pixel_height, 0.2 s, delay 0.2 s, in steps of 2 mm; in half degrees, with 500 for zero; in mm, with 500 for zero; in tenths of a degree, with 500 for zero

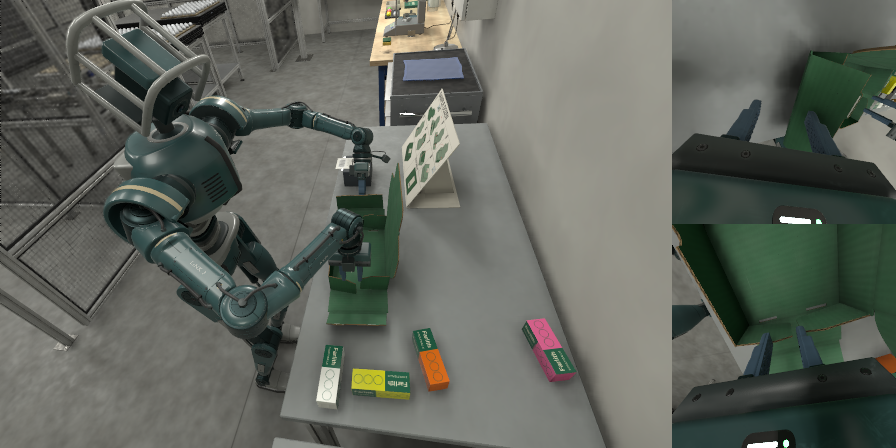R -38 744 550, -2 100 0, 99 2 -12, 34. L 12 742 893, -8 83 -55, -8 -56 -83, 62. Base. Camera 1701, -8 69 72, 99 11 0

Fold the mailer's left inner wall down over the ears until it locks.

R352278472500500498498 L361209484500501500501 B500500500
